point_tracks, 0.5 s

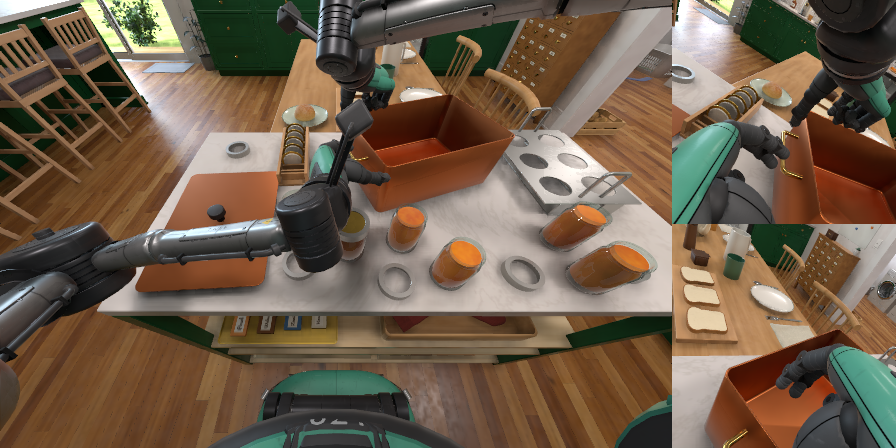R 45 -235 479, -6 36 93, 62 -72 31, 65, tips 15 6 124, 24 86 125, 6 87 125, -10 40 66, -21 39 59. L 49 -105 394, 69 -19 70, 64 60 -47, 78, tips 15 0 124, 24 -94 125, 7 -93 126, -10 -40 66, -21 -39 60. Base. Head 0 43. Camera 416, 0 -61 -79
0: (366.5, 53.1, 0.367)
1: (343.8, 124.5, 0.465)
2: (367.3, 101.8, 0.492)
3: (0.015, 0.006, 0.124)
4: (0.024, 0.086, 0.125)
5: (0.006, 0.087, 0.125)
6: (-0.010, 0.040, 0.066)
7: (-0.021, 0.039, 0.059)
10: (310.3, 163.5, 0.311)
11: (383.4, 177.4, 0.371)
12: (344.1, 150.6, 0.418)
13: (0.015, 0.000, 0.124)
14: (0.024, -0.094, 0.125)
15: (0.007, -0.093, 0.126)
16: (-0.010, -0.040, 0.066)
17: (-0.021, -0.039, 0.060)
base: (0.000, 0.000, 0.000)
head: (0.002, 0.752)

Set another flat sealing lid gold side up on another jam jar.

0: (331.1, 70.2, 0.415)
1: (319.0, 130.9, 0.507)
2: (325.2, 119.6, 0.530)
3: (0.015, 0.025, 0.124)
4: (0.024, 0.063, 0.125)
5: (0.006, 0.063, 0.125)
10: (307.6, 192.1, 0.276)
11: (388.7, 202.2, 0.337)
12: (345.2, 170.0, 0.383)
14: (0.024, -0.094, 0.126)
17: (-0.021, -0.039, 0.059)
